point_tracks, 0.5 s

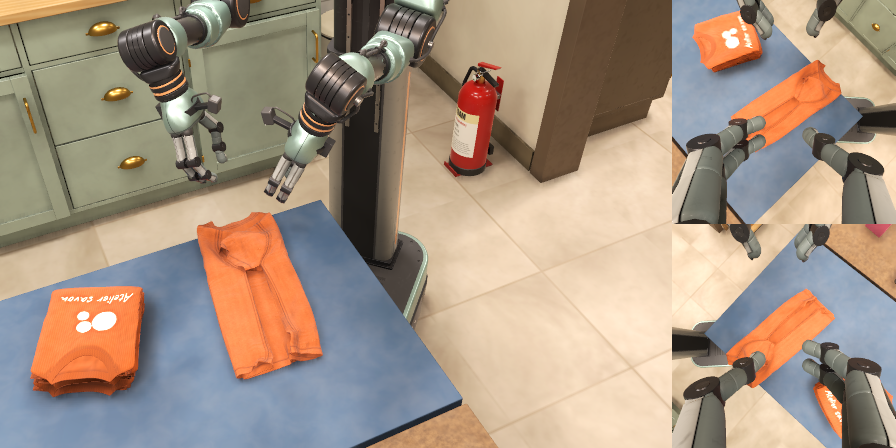R -215 -103 1337, 36 77 53, -34 64 -69, 40, tips 0 -29 145, 12 28 147, -12 28 146. L -89 -72 1304, -38 58 72, 33 -65 69, 40, tips 0 29 146, 12 -28 147, -12 -28 147. Base. Camera 1162, 1 -73 -68
0: (180.1, 106.1, 1.273)
1: (219.6, 154.3, 1.358)
2: (204.2, 174.4, 1.316)
3: (0.000, -0.029, 0.145)
4: (0.012, 0.028, 0.147)
5: (-0.012, 0.028, 0.146)
10: (308.0, 134.0, 1.217)
11: (289.7, 170.1, 1.325)
12: (276.5, 191.5, 1.283)
13: (0.000, 0.029, 0.146)
14: (0.012, -0.028, 0.147)
15: (-0.012, -0.028, 0.147)
base: (0.000, 0.000, 0.000)

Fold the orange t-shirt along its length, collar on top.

0: (183.0, 106.1, 1.272)
1: (222.1, 154.4, 1.357)
2: (206.8, 174.5, 1.315)
10: (311.1, 134.6, 1.217)
11: (292.3, 170.4, 1.324)
12: (279.1, 191.9, 1.283)
base: (0.006, -0.023, 0.044)
